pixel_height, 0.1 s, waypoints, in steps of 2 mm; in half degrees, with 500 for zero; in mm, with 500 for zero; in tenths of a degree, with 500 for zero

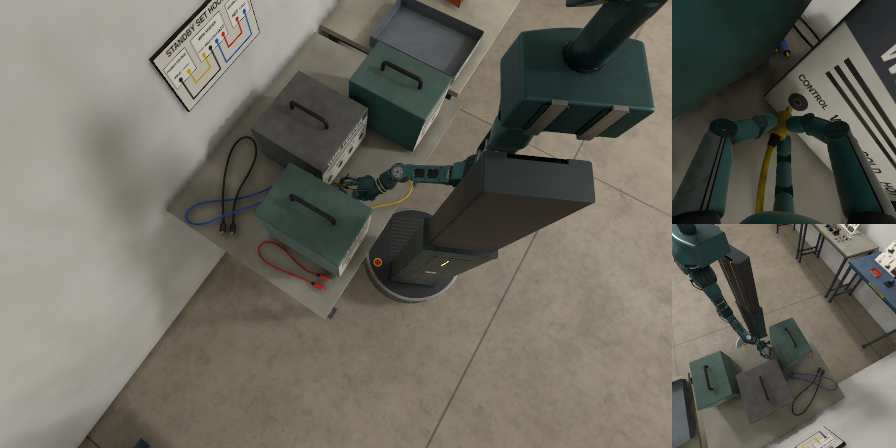R -2 1232 531, -79 50 34, 28 -20 94, 16, tips 0 -19 151, 10 6 149, -17 10 151. Base. Camera 2102, -3 96 29, 100 3 0

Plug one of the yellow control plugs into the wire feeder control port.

R341183436499508500486t500510496i502500501m510490494 B500500500
